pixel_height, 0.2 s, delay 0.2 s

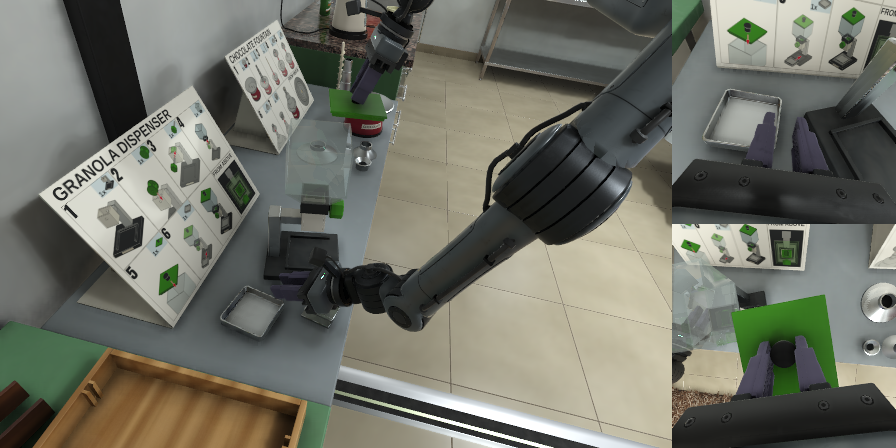R 83 313 774, -36 93 -3, -4 2 100, 29. L -41 604 484, -81 48 34, 39 0 92, 24. Base. Camera 667, 7 66 75, 99 -11 0

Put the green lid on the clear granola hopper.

R357091388499501501490 L282285063 B500500500
